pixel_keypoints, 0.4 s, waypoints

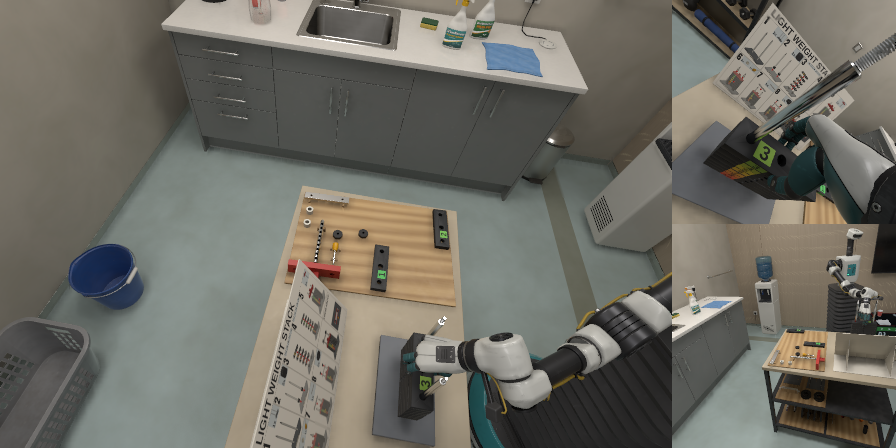R 201 341 829, -10 51 85, -98 -19 0, 44, tips 15 14 124, 24 73 126, 6 73 126, -10 43 56, -22 42 51. Base. Camera 1048, 7 -59 -80

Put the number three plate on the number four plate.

R601700500602719499567710500t500490499i500512499m500513499r500500503l501498503 B500500500
